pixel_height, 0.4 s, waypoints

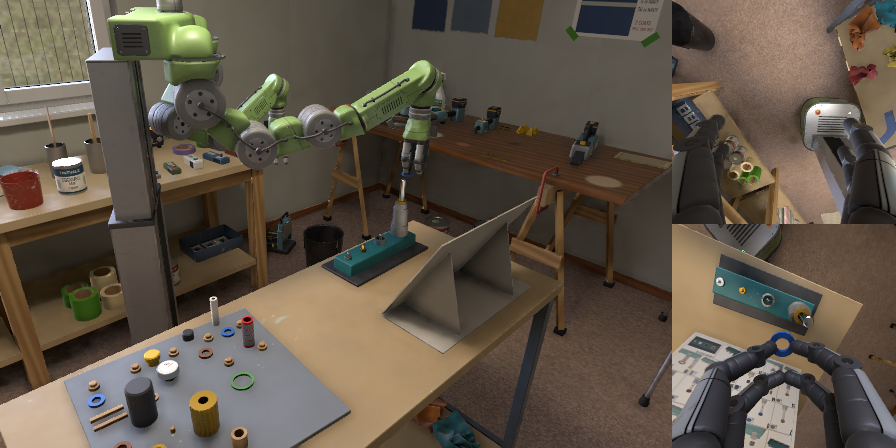R 234 468 1321, -1 100 -1, 41 1 91, 14, tips 18 -15 146, 18 15 146, -18 6 142, -18 -6 142. L -206 584 1779, 0 100 0, 25 0 -97, 126, tips 18 74 147, 18 -74 147, -18 -74 147, -18 74 147. Base. Camera 751, 1 44 90, 100 -2 0

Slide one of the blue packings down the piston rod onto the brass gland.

R414164283501500499486t500512495i500482492m500494497r500507497 L277154167500500500500 B500500500
